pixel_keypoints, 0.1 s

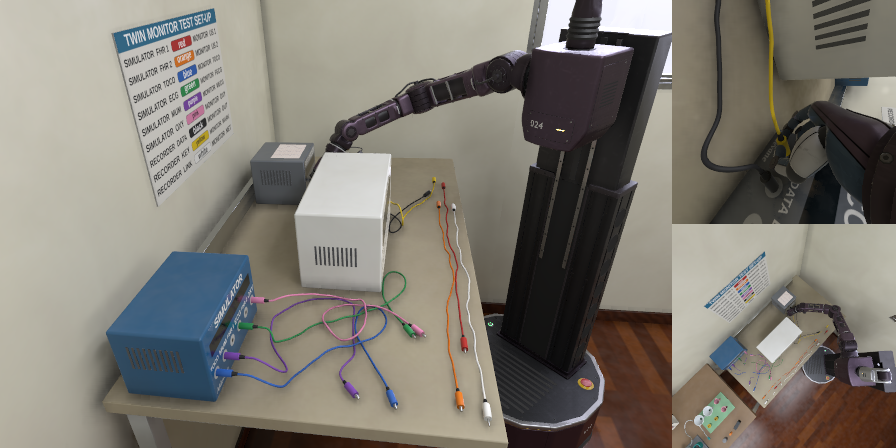R -61 -117 1468, -51 58 64, -17 66 -73, 2, tips 16 28 90, 17 48 92, 5 38 53, -9 36 47, -18 35 42. Base. Camera 666, -4 -87 -49

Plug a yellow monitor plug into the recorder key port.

R498407500479442498478445503t502509496i500490494m500500500r500500499l500500500 B500500500
